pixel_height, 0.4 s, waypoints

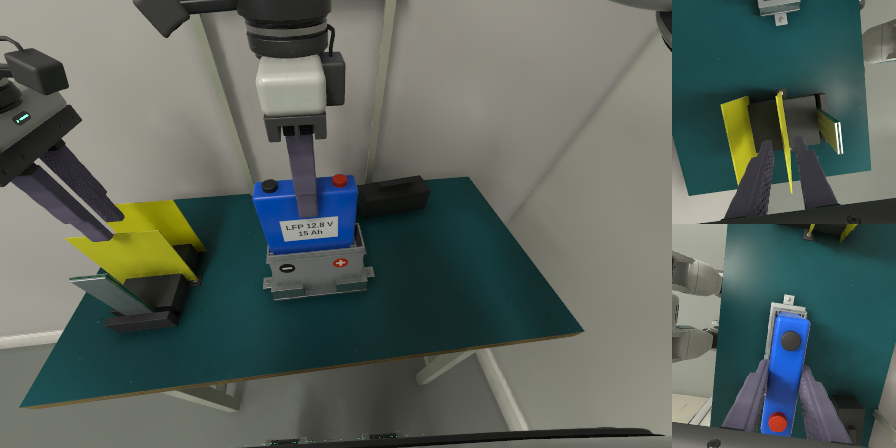R -38 224 246, 0 100 1, -12 -1 99, 35. L -330 266 235, 0 100 0, 12 0 -99, 26. Base. Camera 444, 0 75 66, 100 0 0

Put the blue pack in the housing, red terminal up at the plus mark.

R310227155500500500490 L103222178500500500500 B500500500
